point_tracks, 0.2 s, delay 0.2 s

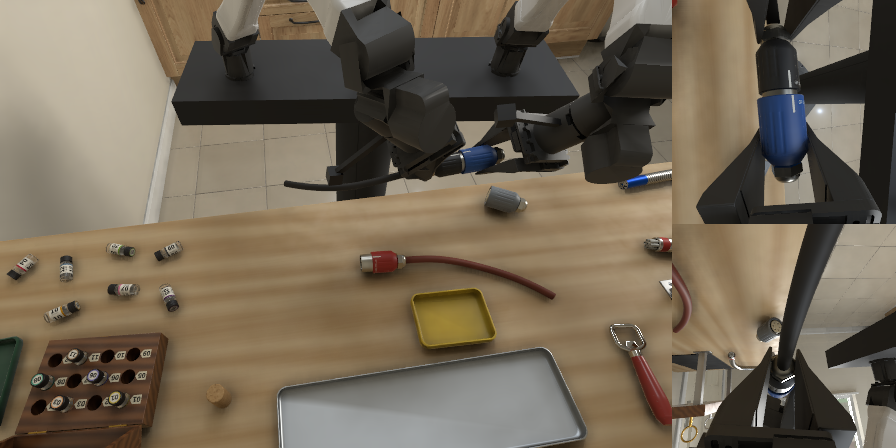R 143 -88 610, 68 23 70, -16 -88 45, 23. L 237 -106 611, -42 23 88, -18 -97 17, 39. Camera 1344, -1 -58 -82
0: (378.2, 141.6, 0.526)
1: (425.2, 180.5, 0.600)
2: (418.3, 159.2, 0.619)
10: (545.4, 125.4, 0.506)
11: (474.4, 142.1, 0.616)
12: (483.0, 175.5, 0.606)

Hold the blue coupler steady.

0: (377.4, 141.8, 0.526)
1: (423.8, 178.0, 0.602)
2: (418.4, 161.7, 0.617)
10: (541.8, 125.8, 0.506)
11: (472.2, 145.4, 0.615)
12: (479.2, 173.0, 0.607)
